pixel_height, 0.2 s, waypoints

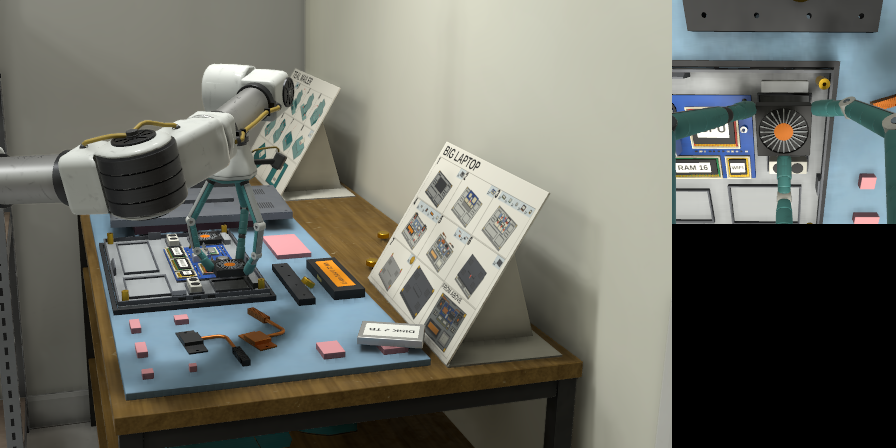R -168 490 1526, 0 100 0, -22 0 -97, 60, tips 0 -37 199, 32 18 200, -31 18 199. Base. Camera 553, 0 27 96, 100 -1 0

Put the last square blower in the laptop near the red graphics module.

R232267054500500499485t500507499i492493498m507496499 B500500500
